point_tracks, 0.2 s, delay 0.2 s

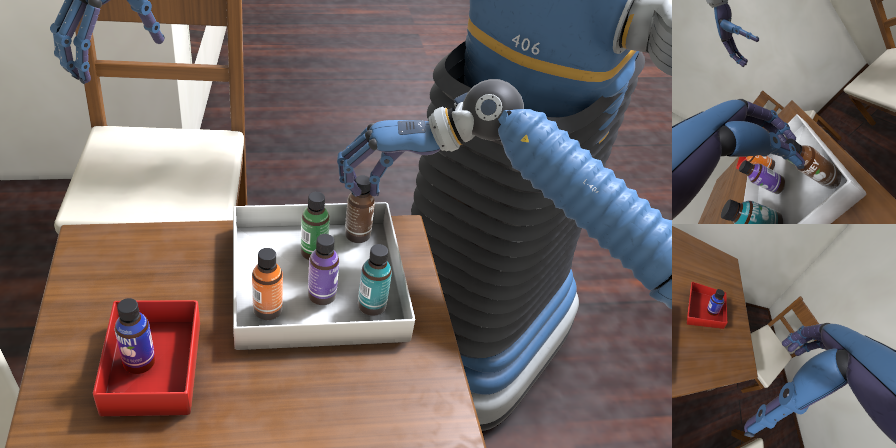R -308 -244 1043, -5 73 68, -63 50 -59, 116, tips 15 -27 139, 23 111 142, 6 111 142, -11 111 137. L 48 -64 1159, -41 66 62, 91 31 26, 23, tips 15 -23 144, 23 -61 142, 6 -61 142, -10 -57 137. Camera 853, 6 -73 -68
0: (106.9, -28.4, 0.962)
1: (157.0, 36.0, 1.083)
2: (80.4, 70.5, 1.003)
3: (0.015, -0.027, 0.139)
4: (0.023, 0.111, 0.142)
5: (0.006, 0.111, 0.142)
6: (-0.011, 0.111, 0.137)
10: (400.1, 126.6, 1.084)
11: (377.2, 187.3, 1.165)
12: (352.7, 178.4, 1.153)
13: (0.015, -0.023, 0.144)
14: (0.023, -0.061, 0.142)
15: (0.006, -0.061, 0.142)
16: (-0.010, -0.057, 0.137)

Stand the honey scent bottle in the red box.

0: (107.0, -28.5, 0.962)
1: (157.0, 36.0, 1.083)
2: (80.4, 70.4, 1.002)
10: (400.5, 124.7, 1.081)
11: (372.6, 183.9, 1.160)
12: (357.9, 178.6, 1.153)
13: (0.017, -0.051, 0.142)
14: (0.021, -0.045, 0.136)
15: (0.006, -0.051, 0.138)
16: (-0.010, -0.055, 0.137)
